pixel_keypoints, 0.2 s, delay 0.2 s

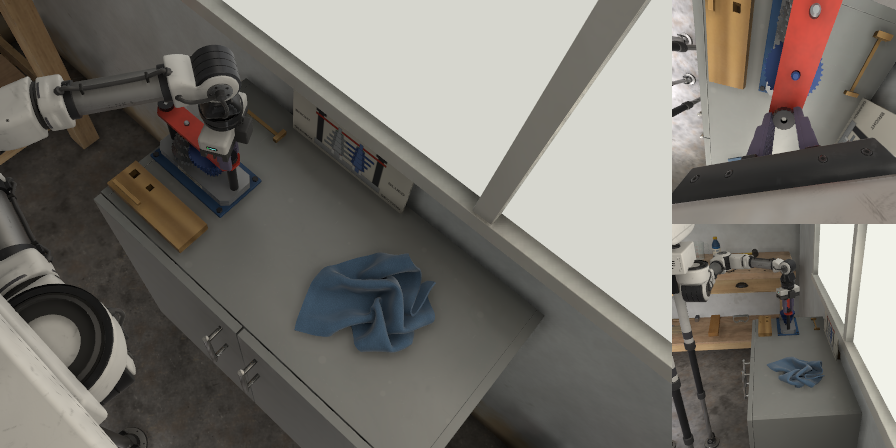R -191 -122 1087, -7 43 90, 24 -87 44, 27. Base. Camera 1081, 7 -44 -90

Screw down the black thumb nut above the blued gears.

R385338500383402505402392494
